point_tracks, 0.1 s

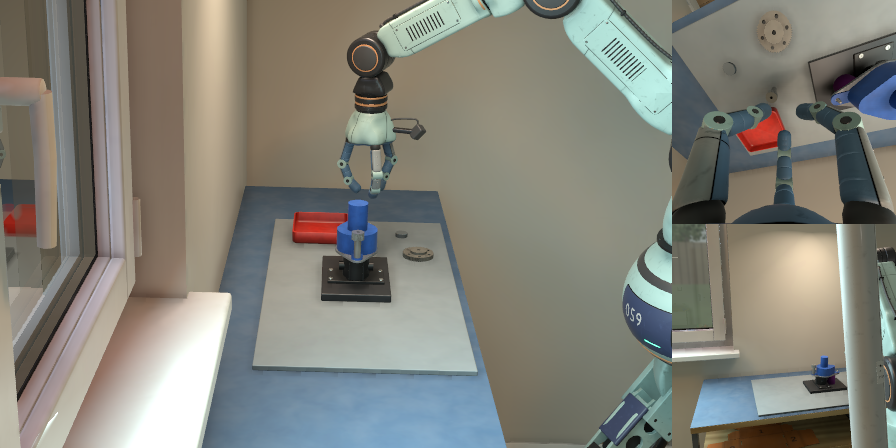R 63 -70 2088, 0 93 37, -75 24 -62, 34, tips 0 -25 147, 21 12 146, -21 13 147. Base. Camera 781, 3 -94 -34
0: (369.7, 123.7, 2.044)
1: (379.2, 182.4, 2.105)
2: (358.3, 188.8, 2.071)
3: (0.000, -0.025, 0.147)
4: (0.021, 0.012, 0.146)
5: (-0.021, 0.013, 0.147)
base: (0.000, 0.000, 0.000)

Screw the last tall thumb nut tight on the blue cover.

0: (371.7, 135.2, 2.078)
1: (378.5, 193.1, 2.139)
2: (360.6, 199.8, 2.100)
